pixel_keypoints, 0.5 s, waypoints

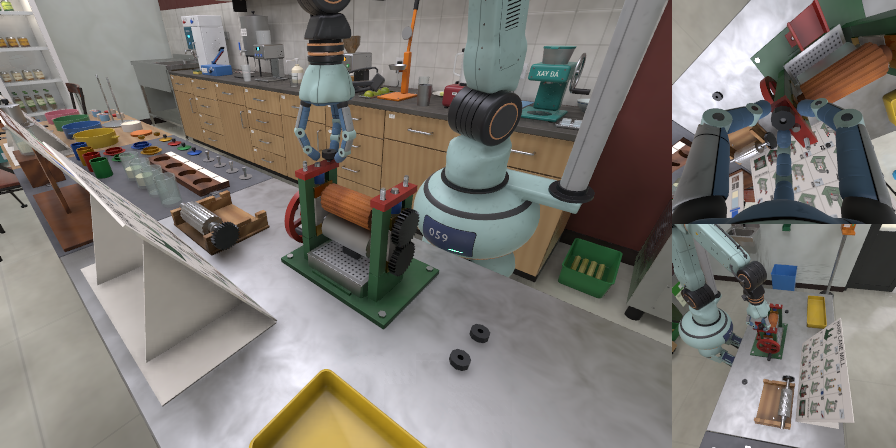R -12 -137 596, 3 85 53, -31 51 -80, 36, tips 0 -26 147, 23 13 147, -22 13 147. Base. Camera 424, -1 -85 -52

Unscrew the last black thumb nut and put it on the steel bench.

R490288501505390465480392536t500500500i500500500m500500500 B500500500
